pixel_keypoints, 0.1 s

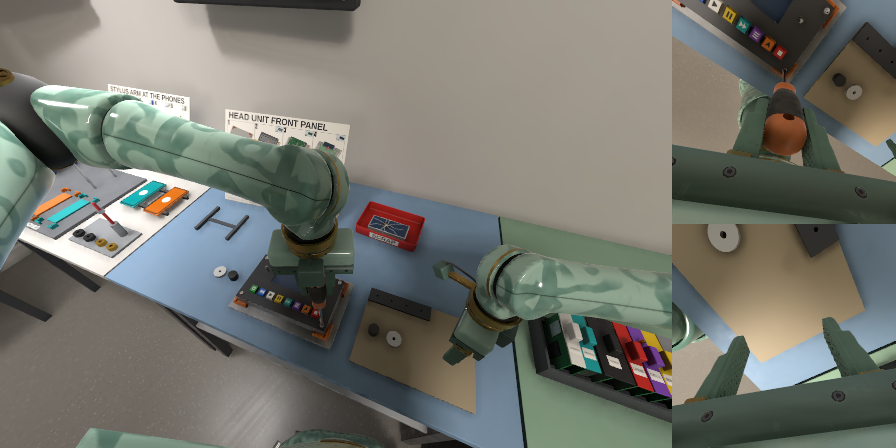R 232 217 452, 1 70 71, 64 -55 53, 73. L -32 105 403, 0 70 72, 100 -1 1, 31. Base. Camera 573, 0 -69 -72

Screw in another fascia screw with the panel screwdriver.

R649628501 L474525505485596496475589514 B500500500
